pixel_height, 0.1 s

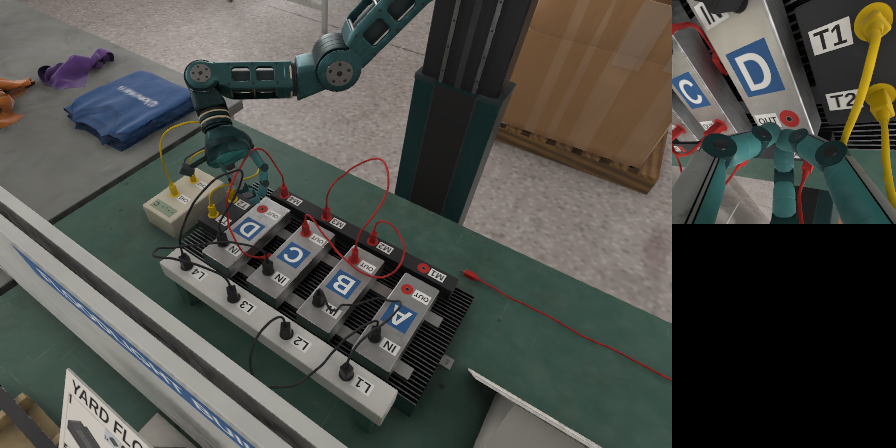R -157 622 649, 38 90 -19, -4 22 98, 1, tips 0 -13 155, 0 0 152, -12 7 154. Base. Camera 769, 2 74 67, 100 -3 0

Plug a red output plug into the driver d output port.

R254192147500500500499t500510498i500501501m508496498 B500500500
